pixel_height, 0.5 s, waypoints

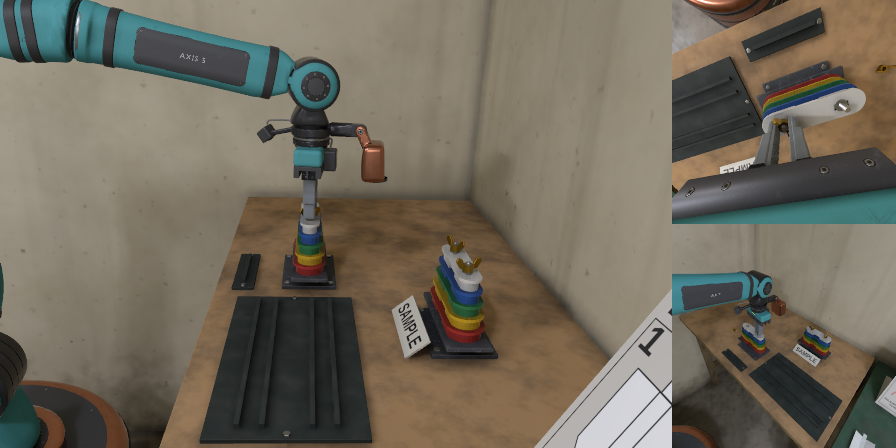R -37 324 1000, 0 100 0, 7 0 100, 14. Camera 465, 1 33 94, 100 -3 0

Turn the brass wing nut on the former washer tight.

R309209141500519500493
